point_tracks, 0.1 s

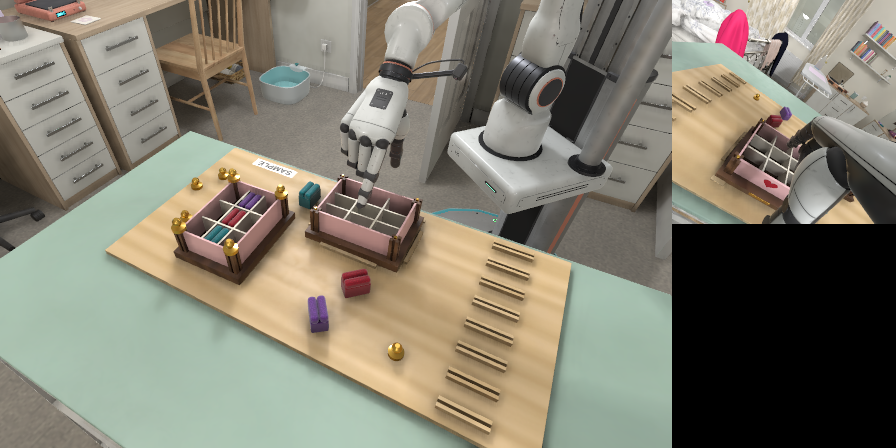R 90 -92 844, -1 75 66, -50 57 -66, 99, tips 22 -16 175, 22 148 176, 8 62 106, -14 57 94, -30 55 85. Camera 632, 1 -71 -70
0: (383.7, 125.6, 0.765)
1: (390.2, 164.7, 0.883)
2: (365.6, 193.4, 0.805)
3: (0.022, -0.016, 0.175)
4: (0.022, 0.148, 0.176)
5: (0.008, 0.062, 0.106)
6: (-0.014, 0.057, 0.094)
7: (-0.030, 0.055, 0.085)

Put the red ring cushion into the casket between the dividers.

0: (383.2, 124.2, 0.755)
1: (387.4, 166.1, 0.867)
2: (367.9, 190.2, 0.802)
3: (0.022, 0.002, 0.177)
4: (0.022, 0.137, 0.178)
